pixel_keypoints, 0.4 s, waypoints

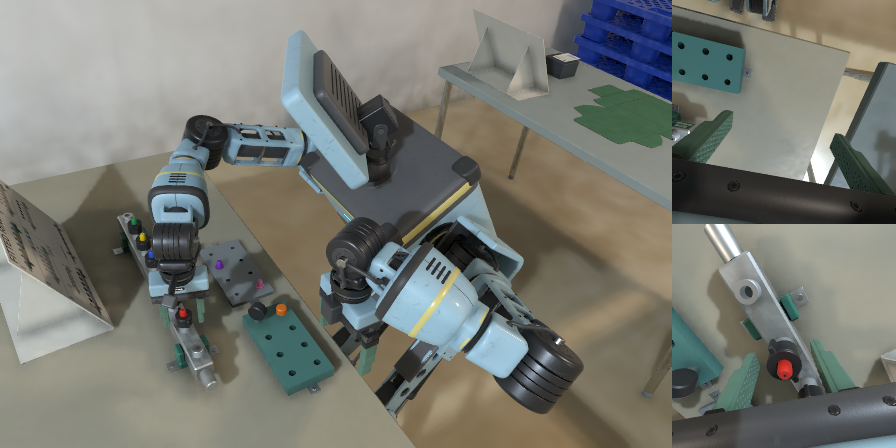R -318 196 1189, -7 79 61, -96 11 -25, 58. L 15 200 962, -7 80 60, 52 54 -66, 110. Base. Camera 994, 8 -79 -60

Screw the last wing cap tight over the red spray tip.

R343575499356628505341649494 L514598499529715500488636500 B500500500
